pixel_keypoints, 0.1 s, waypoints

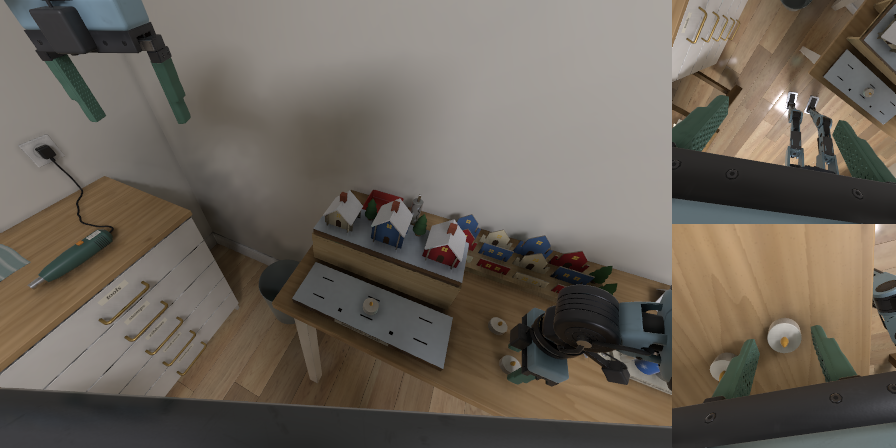R 363 279 540, 0 69 73, -43 66 -62, 56. L -266 -150 356, 0 69 73, 100 3 -3, 110. Base. Camera 1415, 0 -69 -72

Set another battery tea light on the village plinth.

R706676526674682520672735522 L236154501348332500254328499 B500500500
